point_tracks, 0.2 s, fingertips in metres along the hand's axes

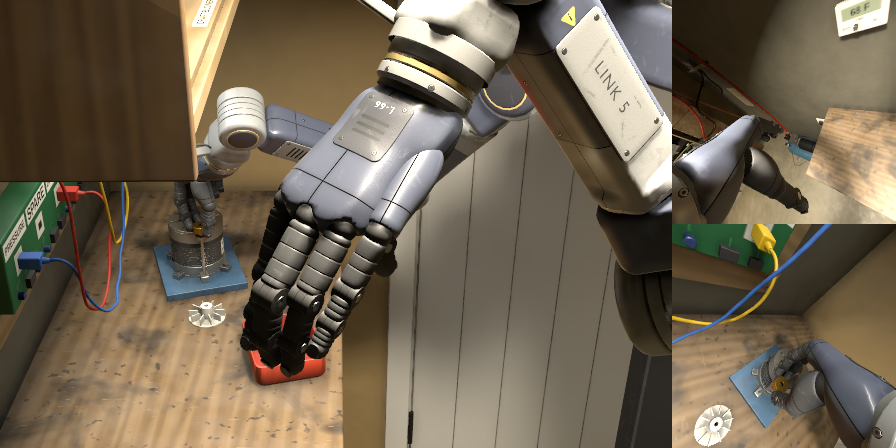R -212 0 1451, 0 88 48, -63 -37 68, 20, tips 15 27 125, 24 62 126, 6 63 126, -10 42 56, -22 41 51. L -6 46 592, -7 84 53, 66 -36 66, 96, tips 15 12 123, 21 -106 124, 4 -106 125, -13 -107 122, -28 -104 102. Base. Camera 1678, 0 -88 -48
0: (192.5, 152.3, 1.393)
1: (205.4, 227.7, 1.437)
2: (191.7, 218.1, 1.464)
3 thumb: (0.015, 0.027, 0.125)
4 index: (0.024, 0.062, 0.126)
5 middle: (0.006, 0.063, 0.126)
6 ring: (-0.010, 0.042, 0.056)
7 little: (-0.022, 0.041, 0.051)
10: (339.8, 124.7, 0.528)
11: (382.9, 260.0, 0.630)
12: (260.4, 335.5, 0.553)
13 thumb: (0.015, 0.012, 0.123)
14 index: (0.021, -0.106, 0.124)
15 middle: (0.004, -0.106, 0.125)
16 ring: (-0.013, -0.107, 0.122)
17 little: (-0.028, -0.104, 0.102)
base: (0.000, 0.000, 0.000)

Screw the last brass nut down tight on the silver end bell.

0: (193.0, 152.8, 1.393)
1: (212.5, 226.7, 1.441)
2: (185.8, 220.0, 1.461)
3 thumb: (0.015, 0.021, 0.125)
4 index: (0.024, 0.069, 0.126)
5 middle: (0.006, 0.070, 0.126)
6 ring: (-0.010, 0.041, 0.058)
7 little: (-0.022, 0.040, 0.052)
10: (340.4, 124.8, 0.528)
11: (383.3, 260.1, 0.630)
12: (260.9, 335.6, 0.553)
